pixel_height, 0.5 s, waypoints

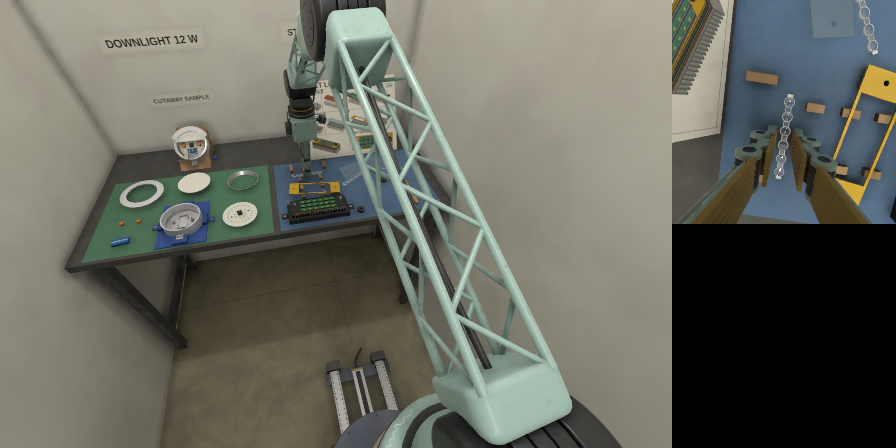R -118 732 952, -1 100 0, 23 0 -97, 21. Camera 755, 0 74 67, 100 0 0

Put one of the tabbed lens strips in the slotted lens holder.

R305167032500500500490
